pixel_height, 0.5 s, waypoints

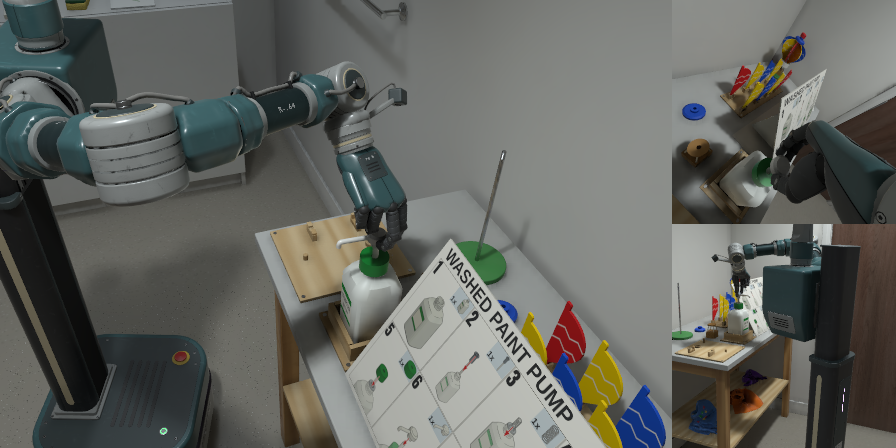R 86 588 691, 0 100 0, 56 0 -83, 23, tips 15 27 124, 23 65 125, 5 65 125, -10 43 56, -22 42 51. Base. Camera 816, 2 64 77, 100 -4 0

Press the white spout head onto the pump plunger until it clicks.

R377231229500500500505t500497500i500502500m500502500r500500500l501499500 B500500500
